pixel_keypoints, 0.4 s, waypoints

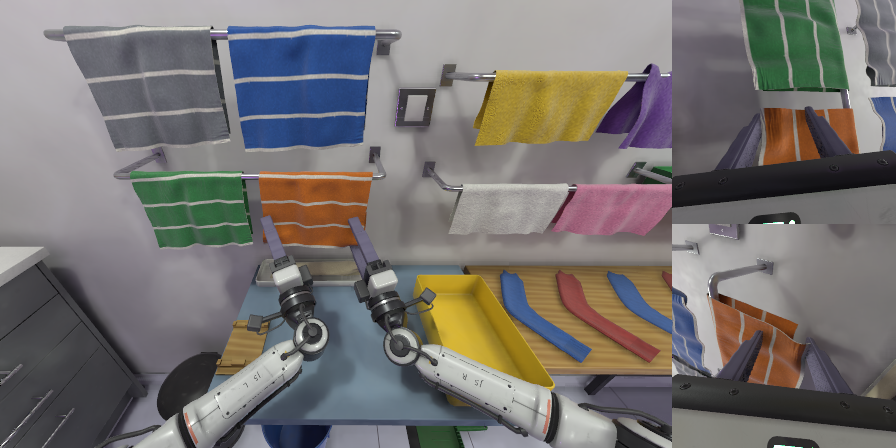R 42 20 594, -31 -77 56, 1 59 81, 66. L -153 18 590, -42 -73 54, -1 -59 -81, 66. Base. Head 0 32. Camera 575, 0 -85 -53

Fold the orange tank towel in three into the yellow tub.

R536582500517502515516526487 L450578501431502519437523484 B500500500
